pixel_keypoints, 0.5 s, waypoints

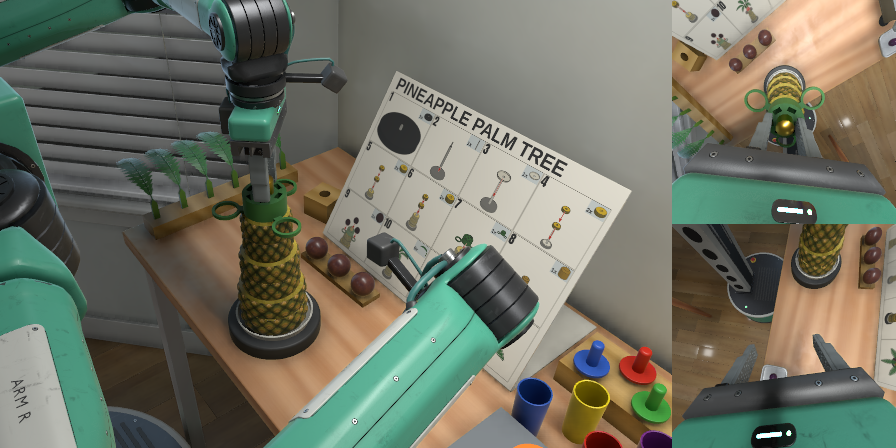R 35 164 706, -44 48 76, 56 -51 65, 83. L -92 -54 824, 0 79 62, -11 61 -78, 34. Camera 727, 0 -79 -61

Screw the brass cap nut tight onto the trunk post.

R589662500 L420311499445447511412428488
